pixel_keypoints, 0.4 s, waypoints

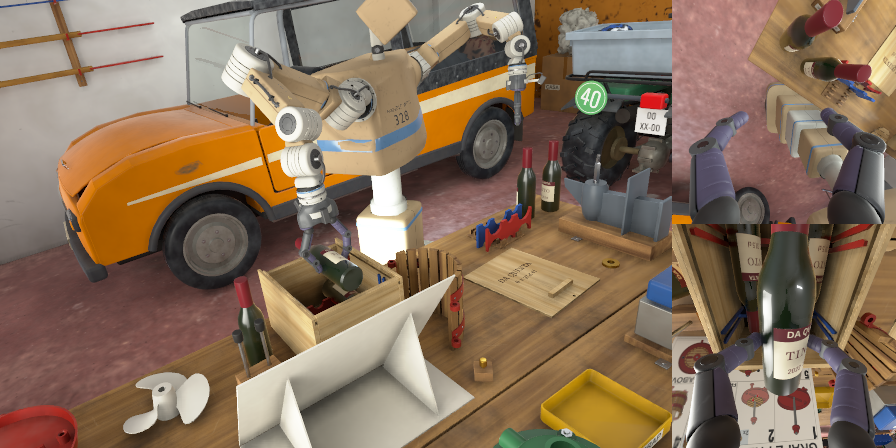R -11 81 1046, 24 89 38, 83 -40 40, 49, tips 0 -33 146, 0 33 146. L 616 -351 1600, 10 97 22, -38 24 -89, 86, tips 0 52 146, 0 -51 147. Base. Camera 730, -14 -90 -42

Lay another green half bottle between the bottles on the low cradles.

R487543544490619545510603538t500535486i500450476 L679289500679345497680343503t500500500i500499500 B500500500
